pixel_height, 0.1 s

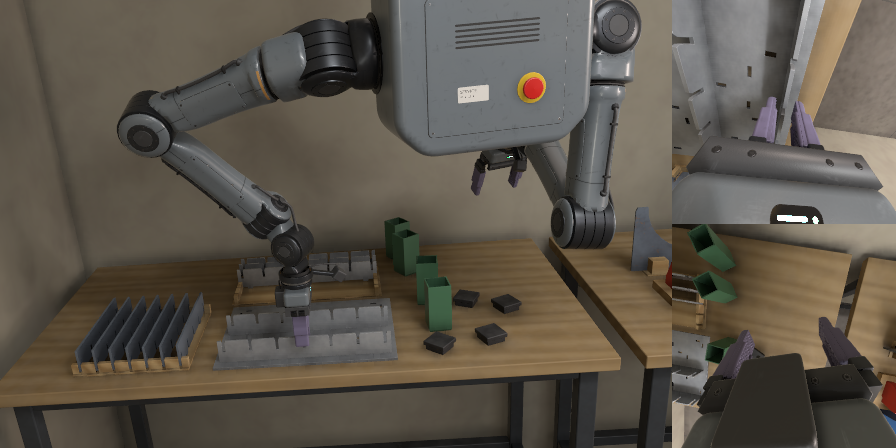R 355 490 1545, -12 90 42, 95 -2 32, 94. L -123 686 1207, 0 100 0, -1 0 -100, 24. Base. Camera 742, -3 34 94, 100 8 0

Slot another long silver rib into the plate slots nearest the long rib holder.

L301324081 B500500500
